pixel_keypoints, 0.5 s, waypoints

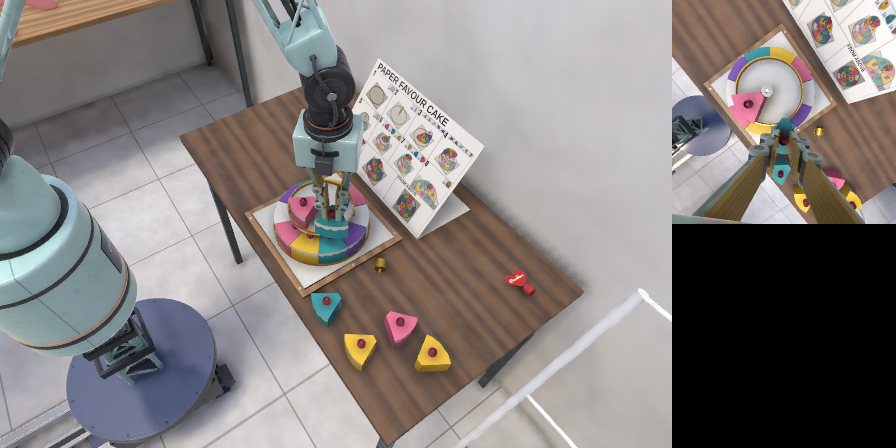R -8 -34 984, 2 61 79, 98 13 -13, 18. Base. Camera 971, 0 -60 -80

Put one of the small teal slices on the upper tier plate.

R484391496478449494492449500 B500500500
